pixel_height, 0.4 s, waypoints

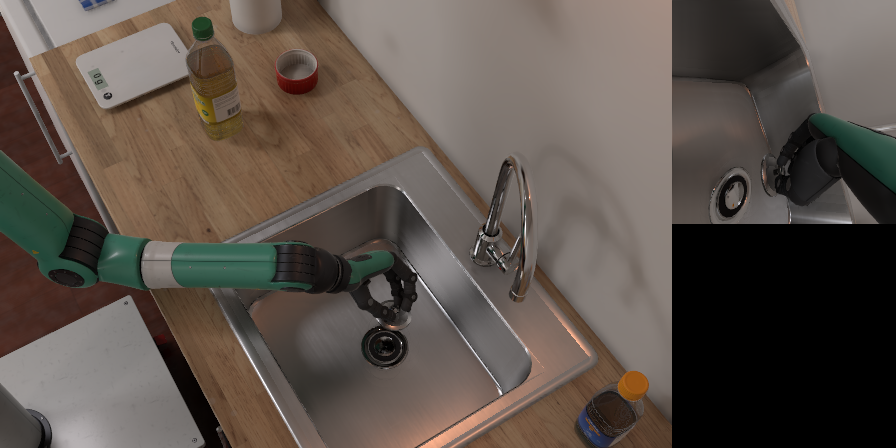R 89 1345 677, 45 82 -35, 64 -3 77, 12, tips 21 43 152, 30 77 154, 6 73 153. Camera 1446, -1 84 54, 100 1 0

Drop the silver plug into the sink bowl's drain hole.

R383336043500500500488t503510497i499491497m500501500
